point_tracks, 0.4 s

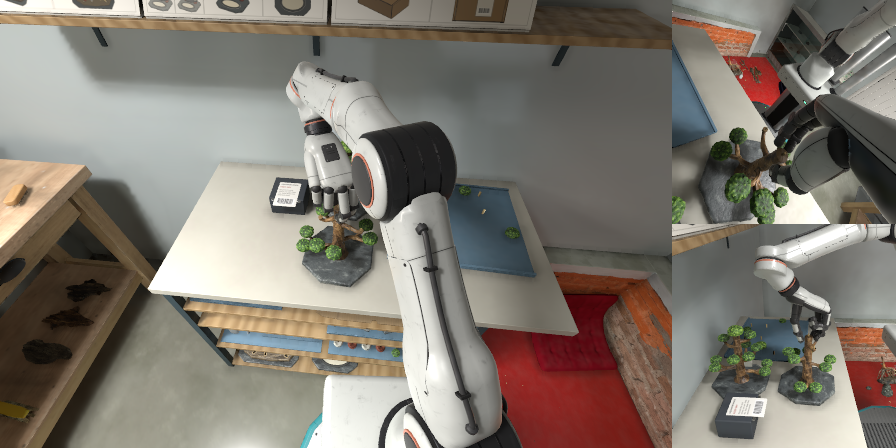R 7 -45 780, -2 65 76, 38 71 -60, 31, tips 21 40 177, 34 92 178, 9 93 178, -14 57 94, -30 56 84. Base. Camera 786, 0 -65 -76
0: (339.1, 169.6, 0.689)
1: (334.1, 199.4, 0.795)
2: (341.6, 212.6, 0.764)
3: (0.021, 0.040, 0.177)
4: (0.034, 0.092, 0.178)
5: (0.009, 0.093, 0.178)
6: (-0.014, 0.057, 0.094)
7: (-0.030, 0.056, 0.084)
base: (0.000, 0.000, 0.000)

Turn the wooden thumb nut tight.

0: (338.4, 169.5, 0.688)
1: (332.5, 200.1, 0.793)
2: (343.3, 212.0, 0.765)
3: (0.021, 0.041, 0.177)
4: (0.034, 0.093, 0.177)
5: (0.009, 0.093, 0.177)
6: (-0.014, 0.057, 0.093)
